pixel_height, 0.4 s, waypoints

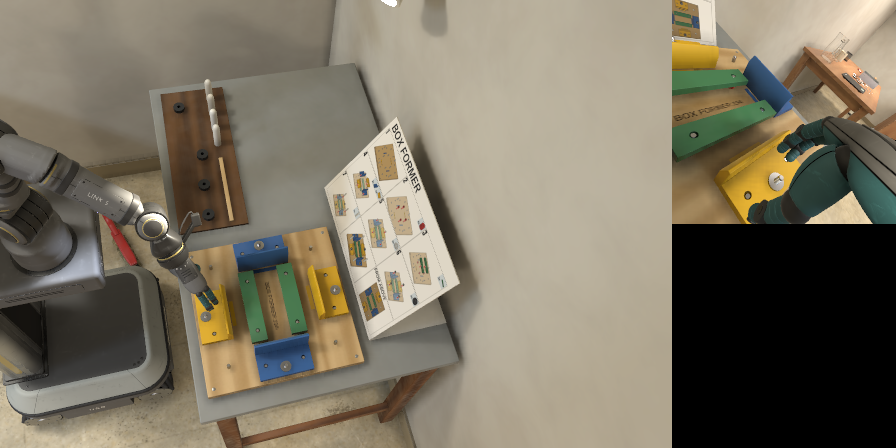R -168 1282 516, 16 98 9, 52 0 -86, 57, tips 13 5 105, 20 74 106, 5 74 105. Base. Camera 1375, 8 88 47, 100 -9 0

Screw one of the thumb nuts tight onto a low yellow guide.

R206220084490461512498t500502500i500499500m500499500
